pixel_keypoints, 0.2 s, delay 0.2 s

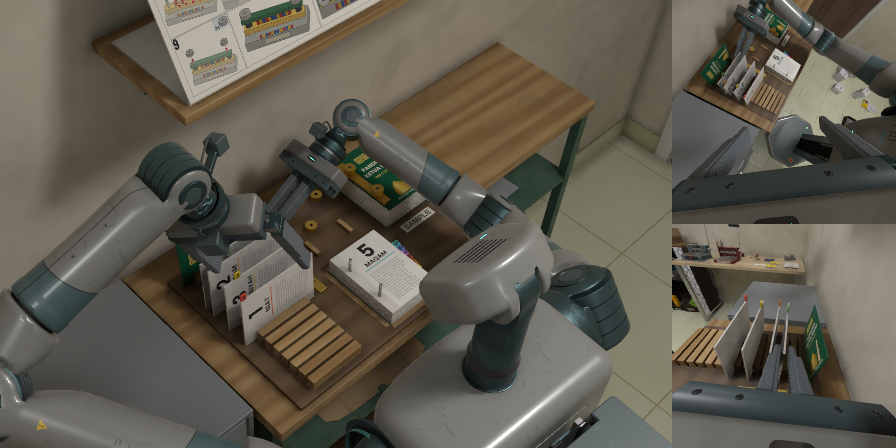R -130 5 1868, -62 78 -7, -69 -50 51, 13. L -111 52 1421, 33 41 85, 94 -6 -33, 128. Base. Camera 1512, 5 -67 -74

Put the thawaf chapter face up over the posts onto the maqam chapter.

R467434499431512501424504497 L387502500
